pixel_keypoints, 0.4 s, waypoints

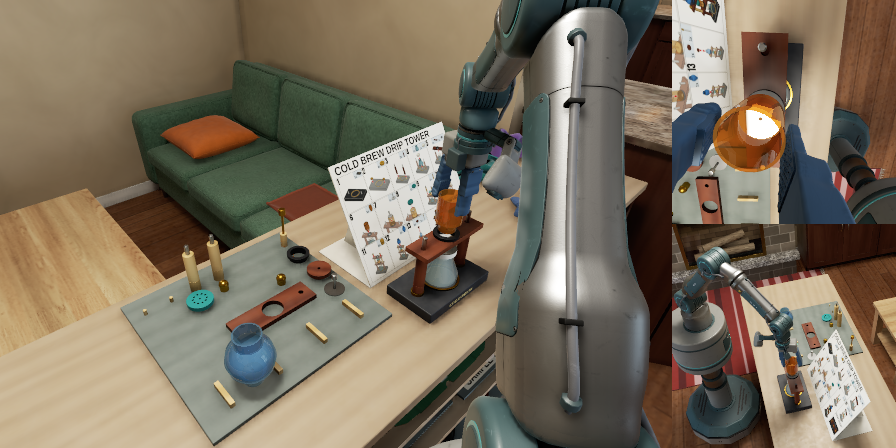R 253 -32 890, -1 83 56, 45 50 -74, 59. Base. Camera 713, 0 -83 -56

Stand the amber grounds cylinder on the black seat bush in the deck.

R632402507611470503633494511 B500499500
